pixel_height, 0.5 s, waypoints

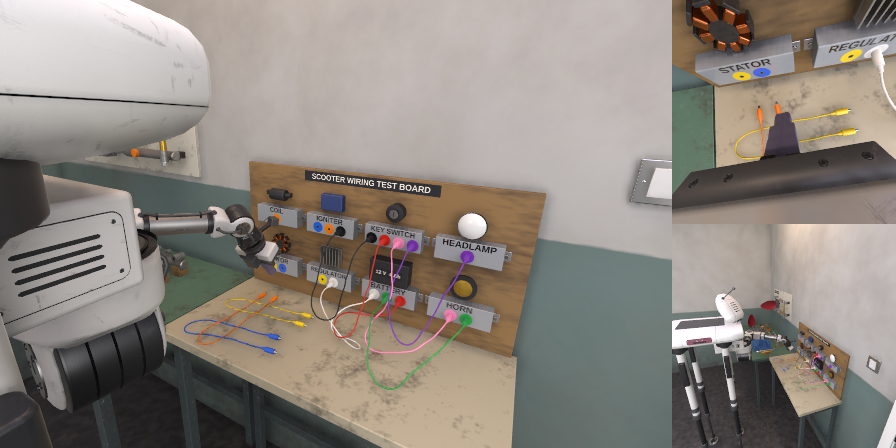R -179 432 916, 24 82 51, 91 0 -42, 0. Base. Camera 563, 1 30 95, 100 -3 0

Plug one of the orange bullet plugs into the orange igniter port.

R270285059501499500500 B500500500
